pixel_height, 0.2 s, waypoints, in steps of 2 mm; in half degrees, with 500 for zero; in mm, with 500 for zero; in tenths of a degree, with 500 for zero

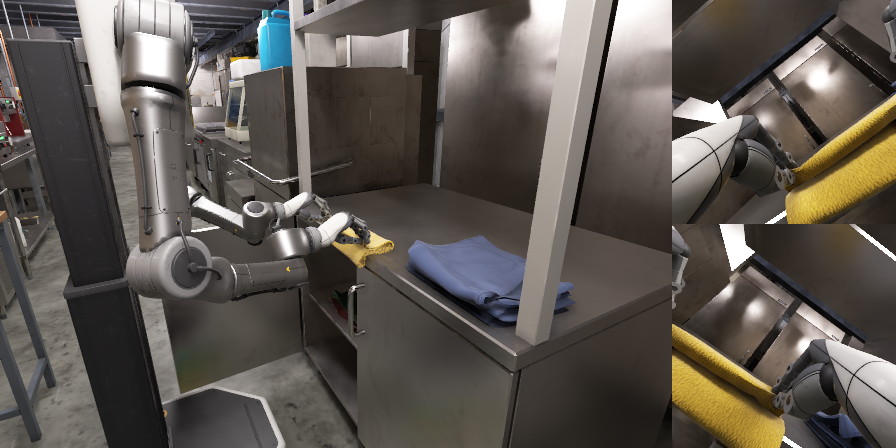R 60 377 975, 70 59 40, 51 -81 29, 0, tips 17 43 135, 26 56 136, 4 56 137, -11 51 132. L -41 377 1178, 72 59 36, -53 81 -26, 0, tips 17 -42 135, 27 -57 137, 8 -57 138, -11 -52 131. Base. Camera 1280, -1 32 95, 100 2 0

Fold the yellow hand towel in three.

R360237452500500500500t500505496i499503499m502506499r500513500 L325216452500500500501t500495496i498497499m498496497r500487501 B500500500
